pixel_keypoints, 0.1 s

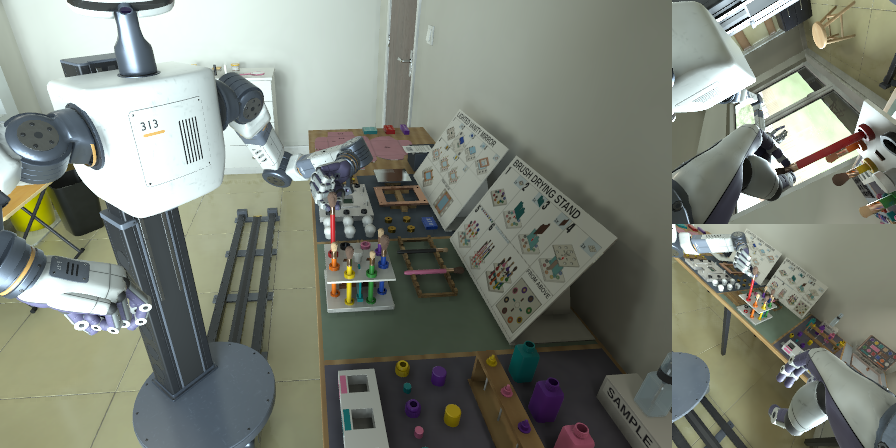R -309 135 576, -6 77 64, 93 -19 31, 33, tips 16 23 124, 24 71 125, 6 71 125, -10 40 66, -21 39 59. L -10 -41 967, 20 66 -73, 98 -8 19, 1, tips 15 -35 124, 16 -57 126, 6 -45 63, -10 -42 56, -22 -42 51. Base. Camera 680, -1 -86 -51

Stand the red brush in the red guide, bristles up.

R249552500254653499299636501i500500500m500500500r500500500l500500500 L486431503498475502492475504t502489497i502511496m500500500r500500500l500500500 B500500500
